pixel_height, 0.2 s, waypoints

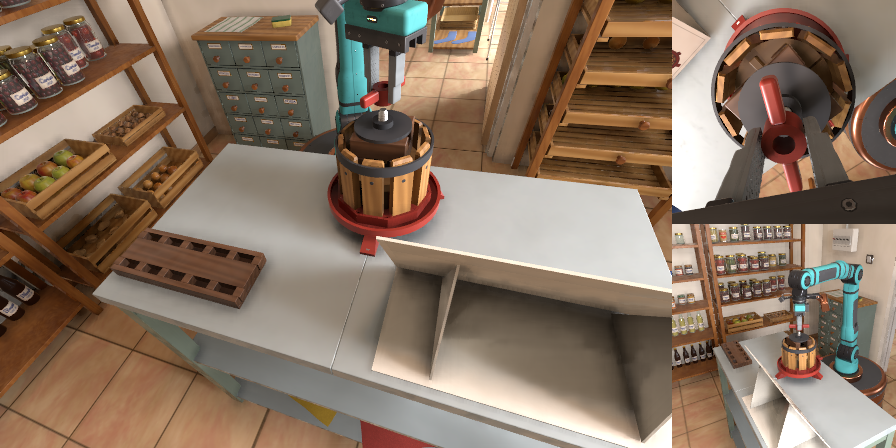R 51 245 504, 0 100 0, -69 0 73, 34. Camera 508, -8 74 67, 99 10 0

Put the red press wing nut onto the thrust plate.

R382096253500500500490
